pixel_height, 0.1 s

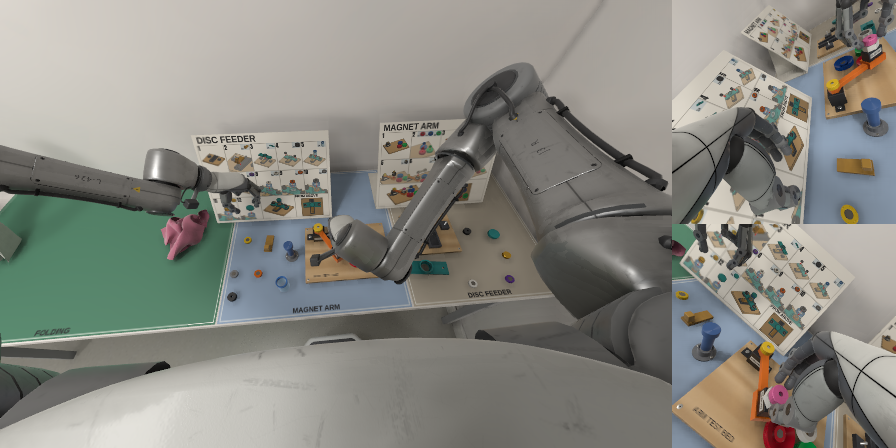R 6 573 297, 0 100 1, -21 -1 98, 27, tips 15 29 135, 25 72 135, 7 73 135, -11 43 71. L -281 561 427, 1 100 0, -81 1 -58, 41, tips 14 -22 134, 25 -79 136, 7 -80 135, -11 -43 71. Base. Head -5 57. Camera 694, 0 84 54, 100 0 0

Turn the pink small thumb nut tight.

R337244121499447500500t500500500r500500500 L245205132500500500499t500500500i500500500r500500500 B500500500
